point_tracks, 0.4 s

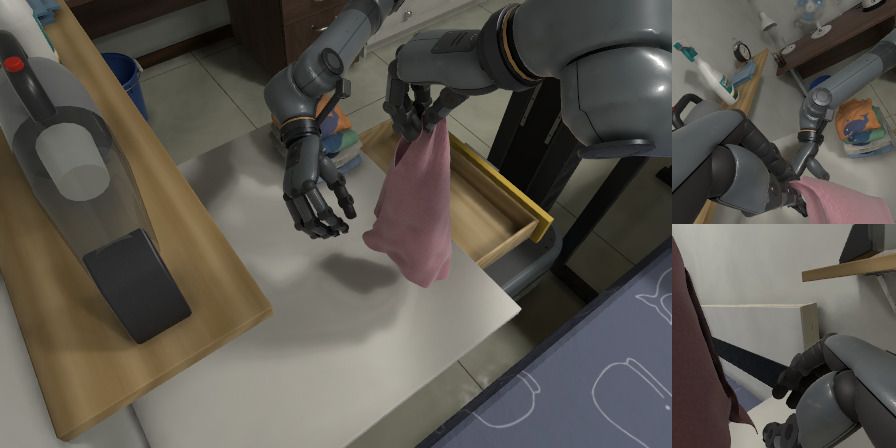R 10 -9 717, 59 77 25, -43 56 -70, 24, tips 17 26 123, 25 67 125, 6 67 124, -14 68 121. L 97 -119 514, -4 47 88, 82 52 -24, 0, tips 15 -40 124, 24 -52 125, 6 -50 126, -13 -47 121. Base. Camera 1496, 0 -57 -82
0: (293.2, 154.5, 0.687)
1: (347.5, 209.6, 0.732)
2: (335.4, 225.6, 0.701)
3: (0.017, 0.026, 0.123)
4: (0.025, 0.067, 0.125)
5: (0.006, 0.067, 0.124)
6: (-0.014, 0.068, 0.121)
10: (451.6, 21.5, 0.408)
11: (431.4, 118.6, 0.511)
12: (415.5, 110.1, 0.516)
13: (0.015, -0.040, 0.124)
14: (0.024, -0.052, 0.125)
15: (0.006, -0.050, 0.126)
16: (-0.013, -0.047, 0.121)
base: (0.000, 0.000, 0.000)

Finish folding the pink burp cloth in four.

0: (303.8, 159.5, 0.687)
1: (357.4, 213.5, 0.734)
2: (346.6, 229.7, 0.704)
3: (0.017, 0.027, 0.123)
4: (0.025, 0.066, 0.125)
5: (0.006, 0.066, 0.124)
6: (-0.014, 0.067, 0.121)
10: (451.7, 21.7, 0.408)
11: (431.4, 118.7, 0.511)
12: (415.6, 110.3, 0.516)
13: (0.019, -0.066, 0.114)
14: (0.023, -0.036, 0.119)
15: (0.006, -0.043, 0.122)
16: (-0.012, -0.047, 0.121)
